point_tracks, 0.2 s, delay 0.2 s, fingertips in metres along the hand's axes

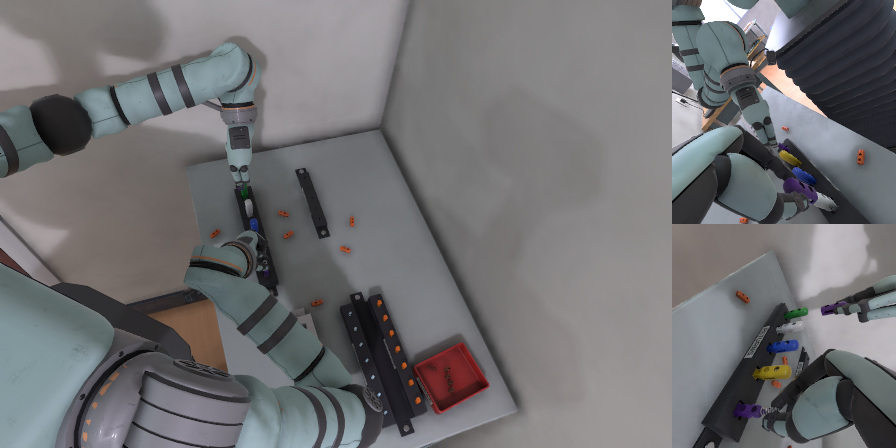R -135 71 884, 35 46 81, -8 -85 52, 0, tips 13 31 105, 13 48 106, 6 36 61. L -184 -87 904, -9 52 85, -20 -84 50, 5, tips 13 -26 105, 14 -50 106, 6 -38 53. Base. Camera 865, 9 -52 -85
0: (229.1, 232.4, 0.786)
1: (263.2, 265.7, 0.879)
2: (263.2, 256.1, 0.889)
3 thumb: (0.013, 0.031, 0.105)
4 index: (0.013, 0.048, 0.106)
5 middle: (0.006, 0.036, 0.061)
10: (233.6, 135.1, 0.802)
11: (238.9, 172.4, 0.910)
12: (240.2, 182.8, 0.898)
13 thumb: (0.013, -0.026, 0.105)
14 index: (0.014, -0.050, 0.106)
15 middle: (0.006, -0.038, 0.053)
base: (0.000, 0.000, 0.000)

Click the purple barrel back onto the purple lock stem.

0: (226.7, 232.5, 0.784)
1: (261.1, 267.0, 0.876)
2: (261.1, 255.1, 0.889)
3 thumb: (0.012, 0.025, 0.105)
4 index: (0.013, 0.054, 0.105)
5 middle: (0.006, 0.036, 0.062)
10: (237.6, 147.2, 0.792)
11: (242.8, 184.9, 0.898)
12: (244.2, 193.3, 0.888)
13 thumb: (0.014, -0.034, 0.103)
14 index: (0.014, -0.041, 0.103)
15 middle: (0.005, -0.038, 0.053)
